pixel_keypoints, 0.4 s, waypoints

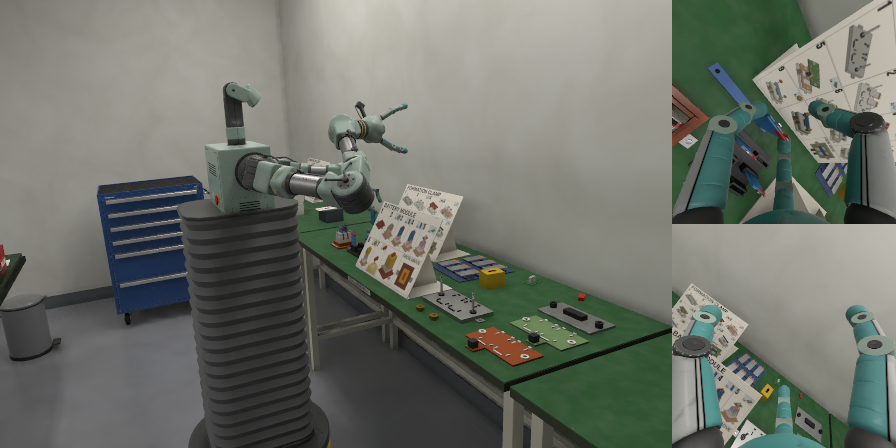R 194 -315 1695, 75 -13 65, 66 11 -74, 142, tips 0 -82 147, 71 41 147, -71 41 147. L 178 -82 2408, 63 65 42, 67 -73 12, 53, tips 0 40 146, 27 -15 151, -28 -16 152. Base. Camera 1504, -6 -97 -24

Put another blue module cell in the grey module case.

R532358500 L497444517516462517508476517t500501501i497501500m503501499
